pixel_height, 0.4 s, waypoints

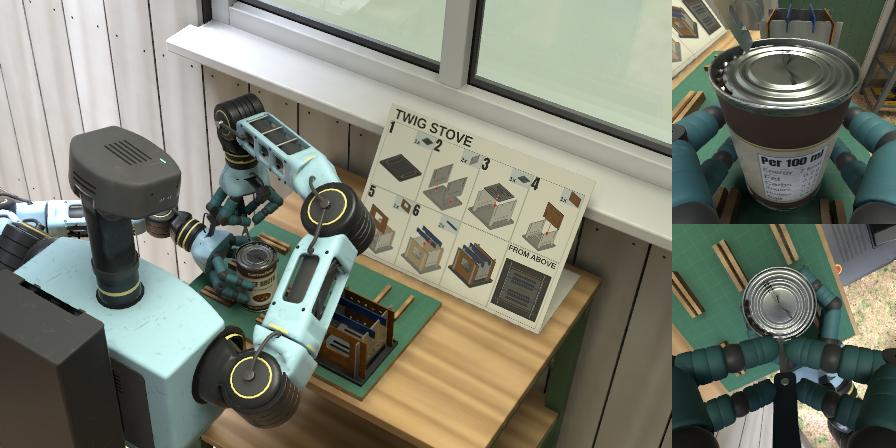R -137 1241 1432, 3 99 -10, -87 -3 -50, 2, tips 19 -10 105, 19 8 104, -19 15 108, -19 -13 107. L -121 1349 1409, 84 26 -48, -50 0 -87, 64, tips 19 40 131, 19 -40 131, -19 -41 132, -19 42 131. Base. Camera 1415, 1 65 76, 100 -2 0

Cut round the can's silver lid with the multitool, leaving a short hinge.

R245231160500483500501t500499501i500501500m500493496r500506496 L257277065500500500485t500490499i501516498m501515499r501484499 B500500500
